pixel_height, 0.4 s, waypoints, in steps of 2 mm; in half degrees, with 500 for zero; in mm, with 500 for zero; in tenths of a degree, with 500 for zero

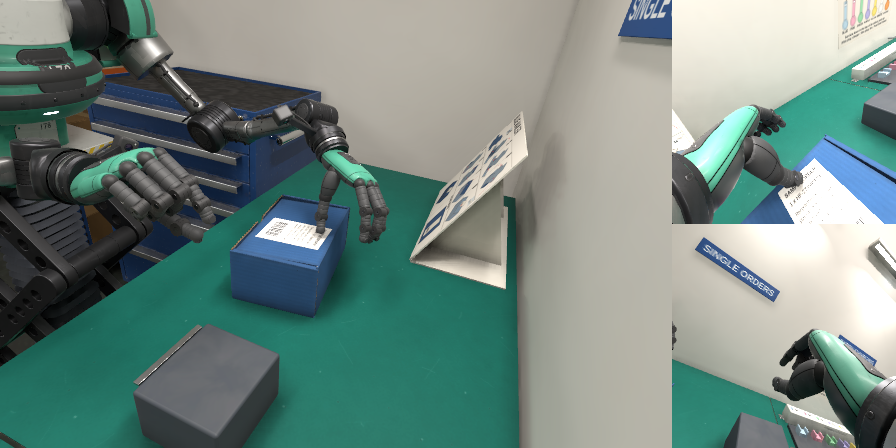R -134 220 381, 79 55 -26, 48 -83 -28, 10, tips 15 29 124, 15 64 125, 6 44 74, -10 40 66, -22 39 60. L 41 313 555, -5 90 -43, -76 25 60, 78, tips 15 0 125, 21 -94 126, 4 -93 125, -12 -94 122, -27 -94 108. Base. Camera 1244, 4 48 88, 100 -9 0

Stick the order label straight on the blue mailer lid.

R197221512t500500500i500500500m500499500r500500500l501500499 L342235459500499499499t500499500i500499499m500500500r500500500l500499500 B500500500
